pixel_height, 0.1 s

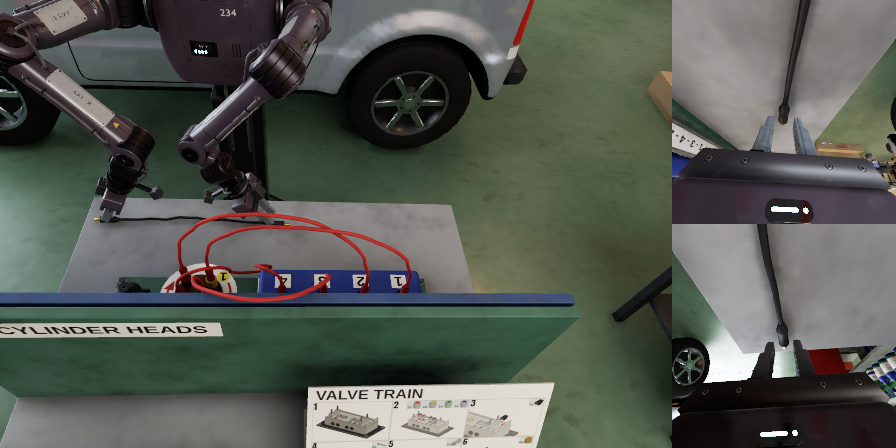R -525 960 761, -48 88 -3, 7 0 -100, 26. L -101 960 779, 57 82 -1, 1 0 100, 26. Base. Camera 1001, 7 78 62, 100 -8 0

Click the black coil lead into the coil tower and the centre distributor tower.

R109215027500499500500 L269218027500499500500 B500500500
